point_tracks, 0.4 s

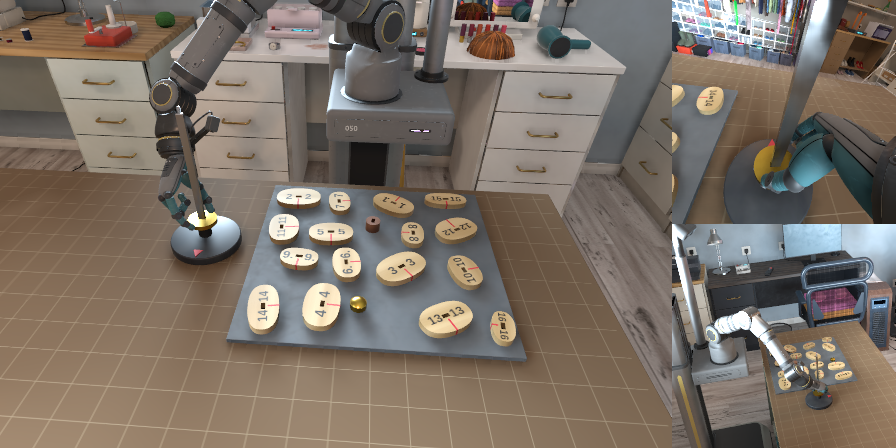R -249 -12 798, 47 79 40, -51 61 -61, 27, tips 11 10 105, 13 61 105, 5 38 53. Base. Camera 549, 1 -79 -62
0: (155.0, 160.4, 0.750)
1: (206.1, 208.7, 0.812)
2: (187.9, 224.4, 0.784)
3: (0.011, 0.010, 0.105)
4: (0.013, 0.061, 0.105)
5: (0.005, 0.038, 0.053)
base: (0.000, 0.000, 0.000)

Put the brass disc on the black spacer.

0: (150.0, 149.5, 0.741)
1: (202.8, 198.6, 0.804)
2: (182.7, 215.5, 0.773)
3: (0.012, 0.006, 0.105)
4: (0.012, 0.062, 0.105)
base: (0.000, 0.000, 0.001)
